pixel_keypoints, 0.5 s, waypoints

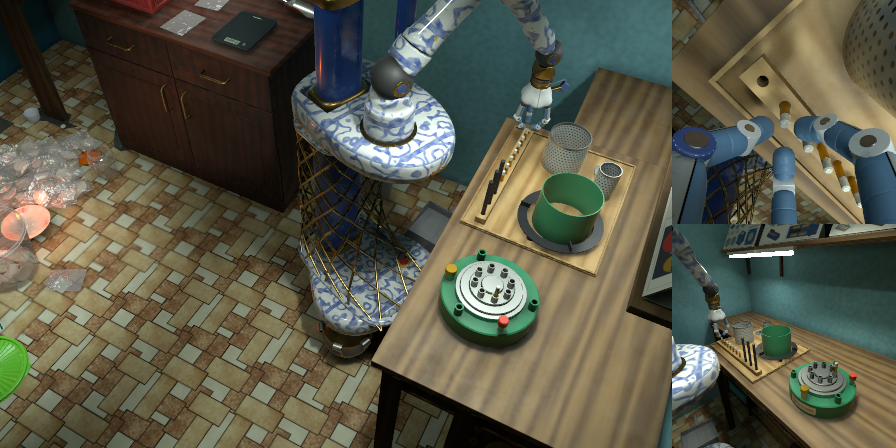R 580 -302 1888, 1 64 77, -16 76 -63, 18, tips 0 -17 146, 15 9 146, -15 9 146. Base. Camera 1340, 0 -65 -76

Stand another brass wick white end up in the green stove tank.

R698309507689348508689364506t500500500i500500500m500500500
